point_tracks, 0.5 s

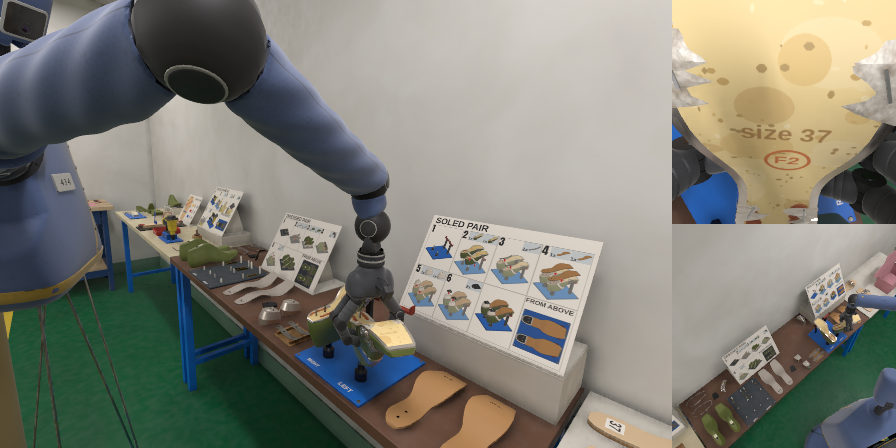R 72 262 754, -2 98 20, -95 4 -32, 47, tips 0 -37 163, 15 33 160, -15 31 159. Base. Camera 537, 3 -98 -19
0: (368.7, 288.1, 0.730)
1: (379.7, 335.3, 0.764)
2: (352.9, 339.8, 0.743)
3: (0.000, -0.037, 0.163)
4: (0.015, 0.033, 0.160)
5: (-0.015, 0.031, 0.159)
base: (0.000, 0.000, 0.000)

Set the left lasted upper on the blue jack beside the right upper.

0: (375.8, 284.4, 0.742)
1: (378.7, 328.5, 0.787)
2: (368.5, 338.1, 0.744)
3: (0.000, -0.007, 0.147)
4: (0.015, 0.009, 0.150)
5: (-0.015, 0.009, 0.149)
